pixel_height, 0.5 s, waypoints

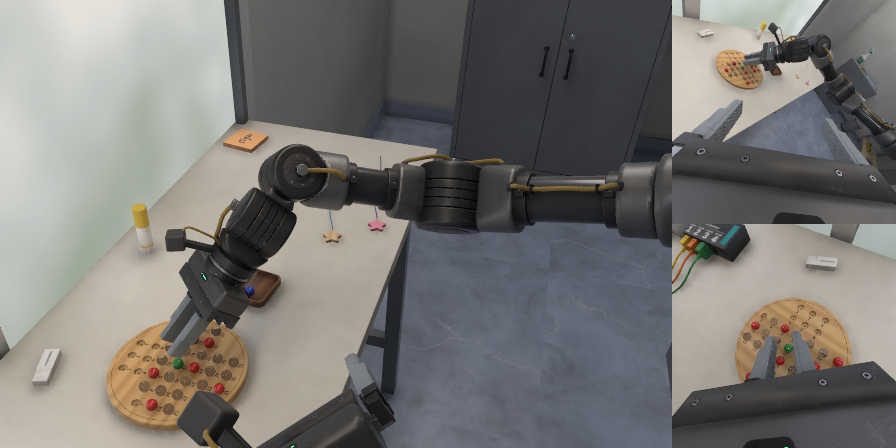R -221 650 624, -59 74 -33, -49 0 87, 23. L -32 428 335, -12 45 89, 84 -42 33, 110. Camera 717, 0 58 81, 100 0 0

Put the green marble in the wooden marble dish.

R177357032500500500500 L294408289
